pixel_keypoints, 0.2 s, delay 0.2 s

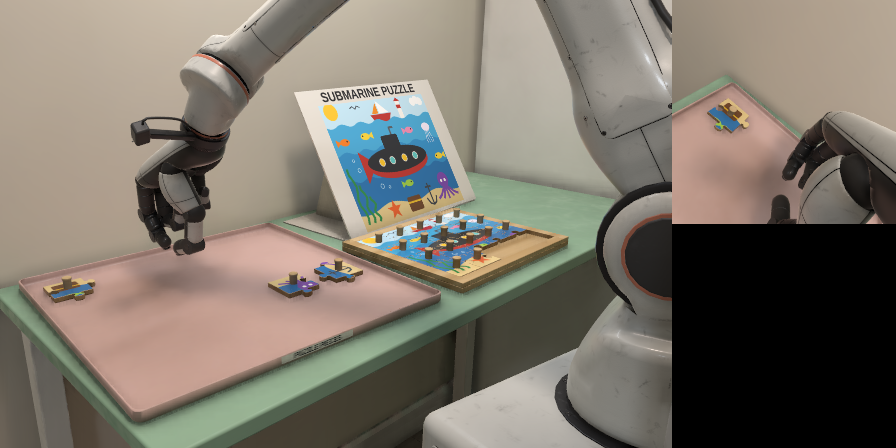R -240 42 926, 4 95 30, -70 -19 69, 10, tips 25 45 155, 25 89 156, 8 62 105, -14 57 94, -31 55 84. Base. Camera 374, -1 -95 -30

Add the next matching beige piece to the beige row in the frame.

R286425491301544496289541486t500500500i500499500m500500500r500500499l501500500 B500500500
